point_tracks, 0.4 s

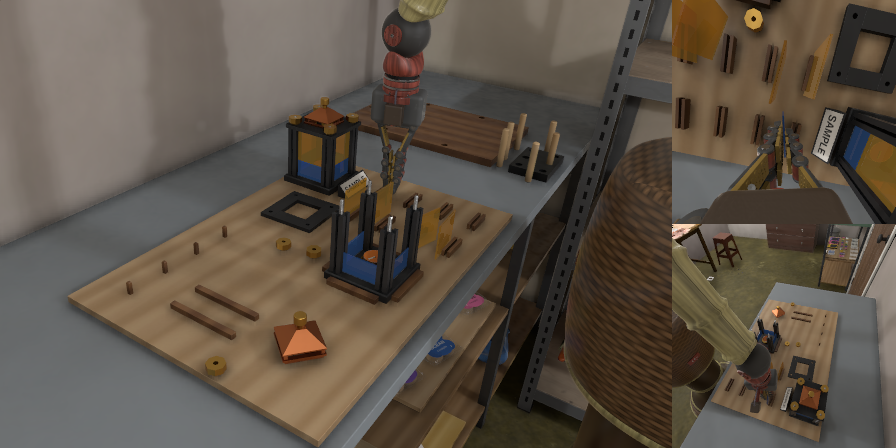R 106 -83 1143, -4 87 50, -95 -19 25, 2. Camera 546, 5 -86 -50
0: (396.3, 120.1, 1.083)
1: (395.9, 180.8, 1.140)
2: (384.8, 178.8, 1.146)

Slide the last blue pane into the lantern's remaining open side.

0: (398.6, 97.8, 1.060)
1: (397.6, 160.6, 1.119)
2: (387.0, 159.1, 1.122)
